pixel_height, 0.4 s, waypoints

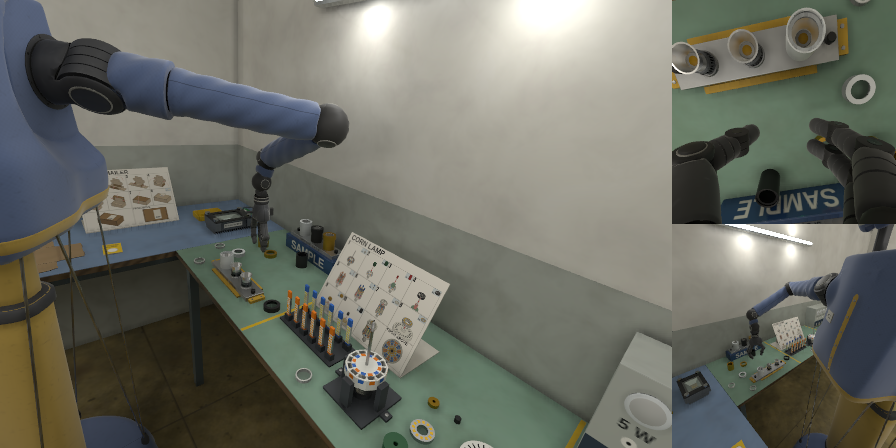R -258 608 1293, 1 100 0, -44 0 90, 63, tips 0 -44 176, 15 42 178, -15 42 178. Base. Camera 730, 4 36 93, 100 -10 0

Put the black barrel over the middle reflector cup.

R292243108500445500501t500500500i500500500m500500500 B500500500
